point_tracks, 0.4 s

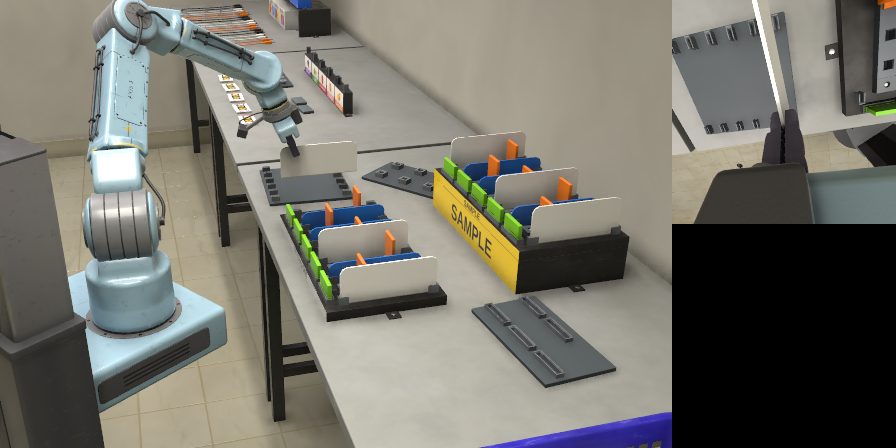R -95 -168 1858, 34 81 47, 23 41 -88, 2. Base. Camera 765, -1 -91 -42
0: (273.3, 102.6, 1.802)
1: (292.3, 147.6, 1.868)
2: (294.1, 150.8, 1.849)
base: (0.000, 0.000, 0.000)

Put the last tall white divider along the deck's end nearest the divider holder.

0: (284.9, 117.3, 1.710)
1: (304.4, 164.2, 1.775)
2: (306.4, 167.4, 1.758)
